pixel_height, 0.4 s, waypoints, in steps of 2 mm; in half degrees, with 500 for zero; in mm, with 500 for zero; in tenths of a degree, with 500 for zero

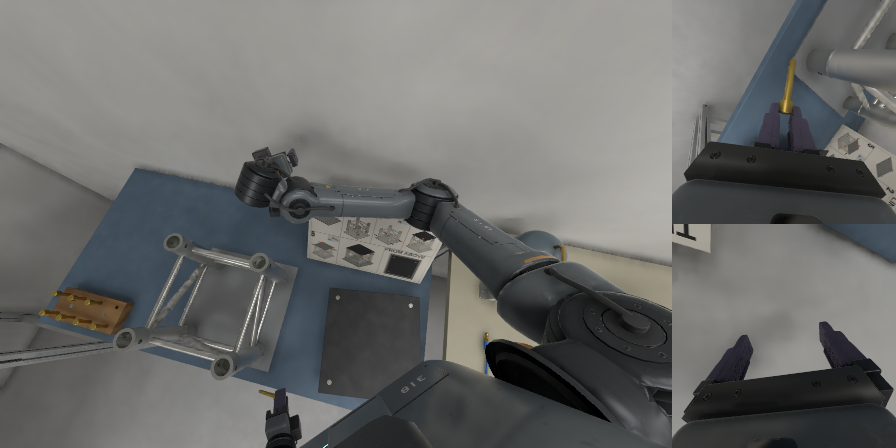R -161 518 379, -8 67 74, -95 16 -25, 94. L -148 770 -209, -20 86 47, -19 -51 84, 17. Base. Camera 1613, 0 93 36, 100 0 0

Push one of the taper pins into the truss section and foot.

R274160547500500500500 L294377404480515535493 B500500500
